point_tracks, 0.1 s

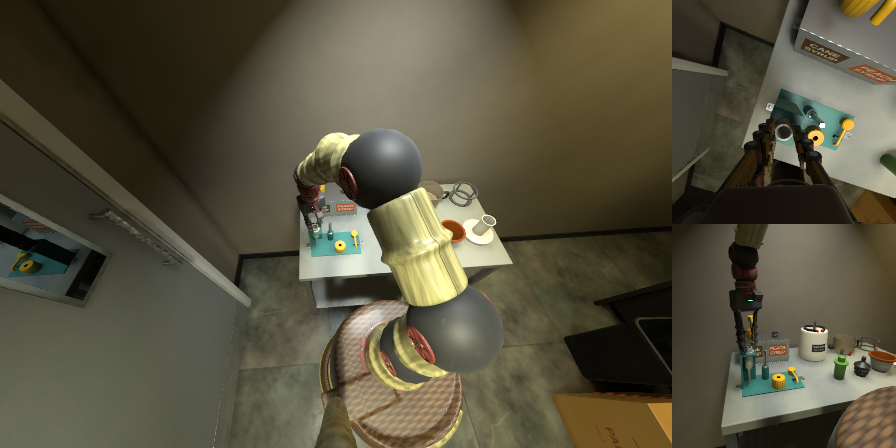R -86 4 918, 0 56 83, 89 -39 26, 26. Camera 934, 0 -55 -83
0: (311.2, 205.8, 0.819)
1: (308.8, 226.2, 0.912)
2: (318.9, 221.9, 0.924)

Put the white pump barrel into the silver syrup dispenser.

0: (311.0, 204.8, 0.814)
1: (311.5, 224.3, 0.911)
2: (316.0, 222.4, 0.916)
